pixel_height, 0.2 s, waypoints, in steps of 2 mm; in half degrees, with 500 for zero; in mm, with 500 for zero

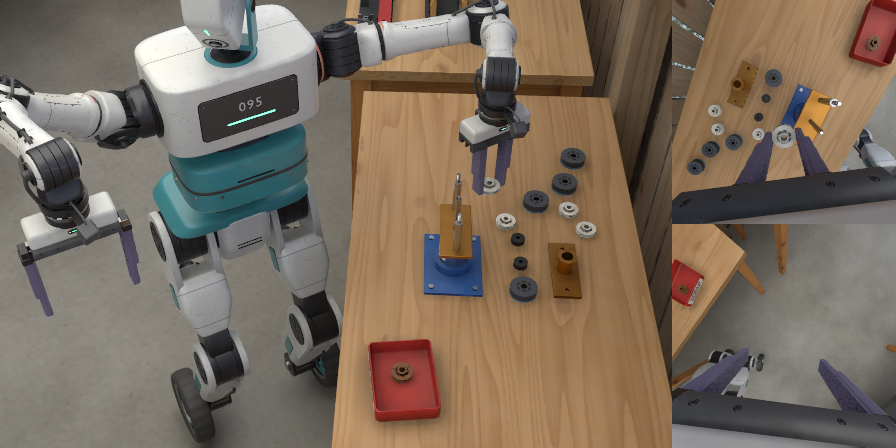R -404 1108 984, 0 100 0, -89 0 -45, 128. L 274 1273 1397, 1 100 0, -88 1 -47, 41. Camera 2301, -2 70 71, 100 2 0

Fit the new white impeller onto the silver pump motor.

R090289597500500500500 L470180525501505501494
